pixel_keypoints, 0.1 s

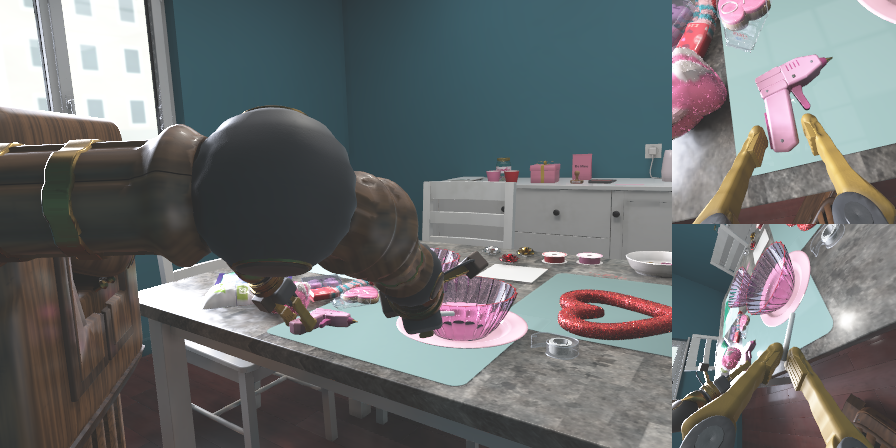R 126 130 746, 22 37 90, 17 90 -41, 5. L -77 199 1068, 44 69 57, 75 7 -66, 44. Camera 1152, -5 -99 -16

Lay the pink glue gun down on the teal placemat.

R578602499584622498587642501 L433591501
